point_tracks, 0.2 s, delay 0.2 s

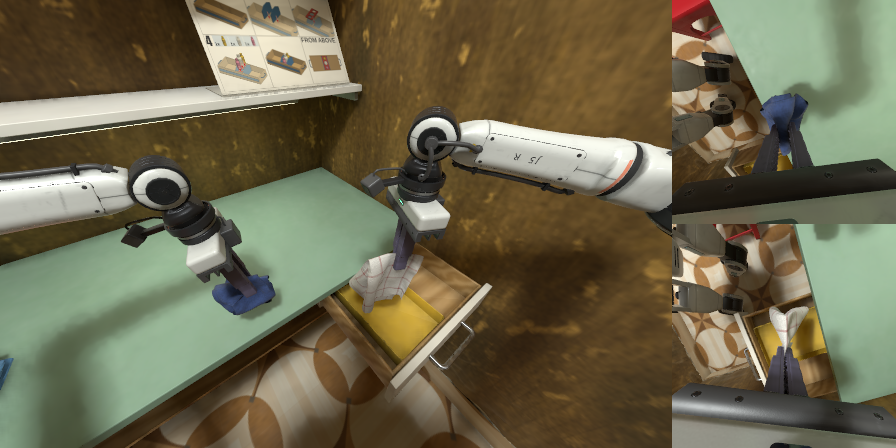R 131 79 468, 0 78 62, -17 -61 77, 3. L -185 130 472, 19 71 67, -41 -57 72, 17. Base. Camera 617, 0 -78 -62
0: (410.0, 214.5, 0.393)
1: (399.9, 264.9, 0.459)
2: (395.7, 256.9, 0.476)
10: (216.4, 248.2, 0.391)
11: (246.4, 277.9, 0.486)
12: (248.6, 291.5, 0.459)
base: (0.000, 0.000, 0.000)

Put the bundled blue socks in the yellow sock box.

0: (409.8, 214.6, 0.393)
1: (399.5, 264.5, 0.460)
2: (395.8, 257.3, 0.475)
10: (216.2, 248.2, 0.391)
11: (246.6, 279.4, 0.482)
12: (248.3, 290.0, 0.461)
base: (-0.007, 0.000, -0.022)
